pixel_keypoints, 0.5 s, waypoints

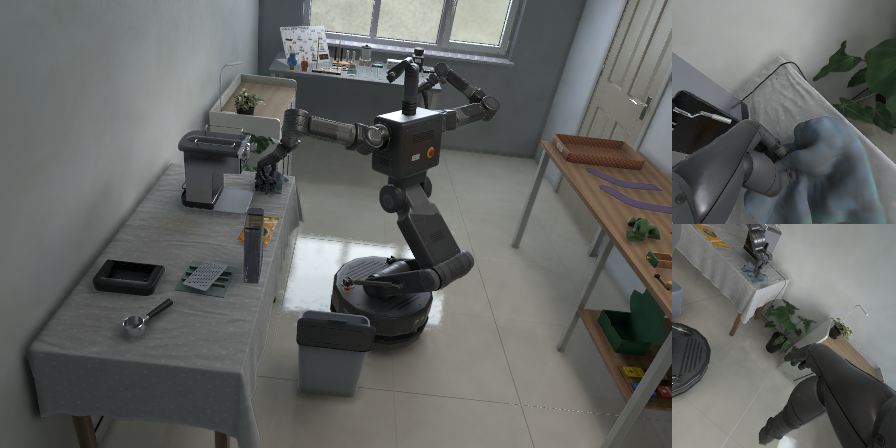R 415 -607 2645, -10 84 53, -99 -2 -15, 96, tips 15 -12 123, 21 106 124, 4 106 125, -13 107 122, -28 104 102. L -323 -217 2362, -9 84 53, 99 11 1, 5, tips 14 -31 124, 21 -51 126, 2 -51 126, -13 -51 122, -28 -88 110. Base. Camera 1887, 10 -84 -53

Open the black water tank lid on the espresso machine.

R583291500t500500500i500500500 L431394500438430500422427500t501517500i500471499m502471499r500472499l500506500 B500500500
